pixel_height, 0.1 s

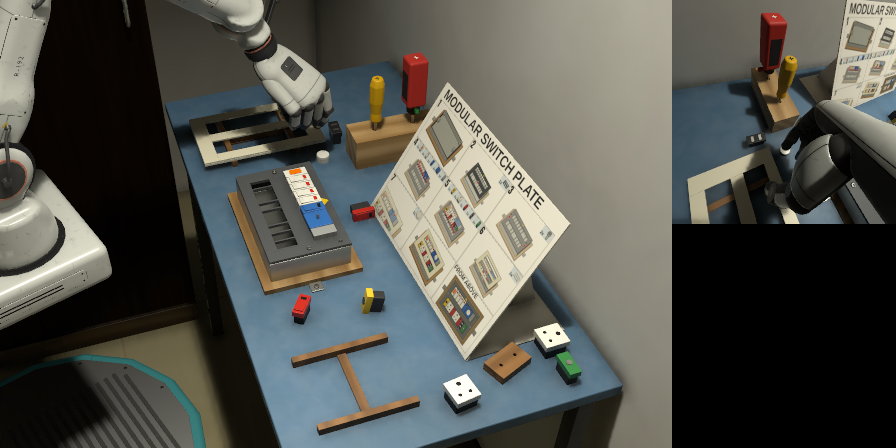R -81 1053 1507, -7 93 36, 86 24 -44, 39, tips 21 25 176, 21 108 178, 9 61 105, -14 57 94, -30 55 84. Base. Camera 1155, 0 67 74, 100 1 0

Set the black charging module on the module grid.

R310110096491531493500t500500500m500500499r500500500l500500500
